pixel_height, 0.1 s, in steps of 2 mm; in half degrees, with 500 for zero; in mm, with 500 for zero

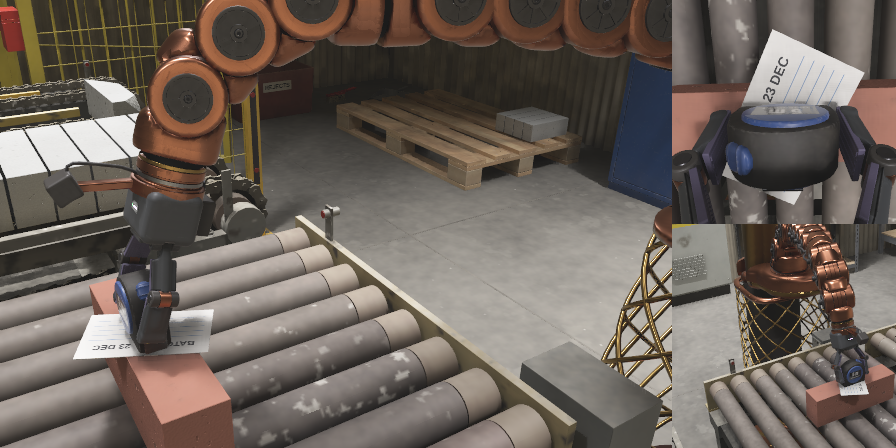R -193 362 556, -27 95 -18, -52 1 85, 72. Camera 1230, 0 43 90, 100 0 0

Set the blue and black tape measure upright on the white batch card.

R139312434500500500524
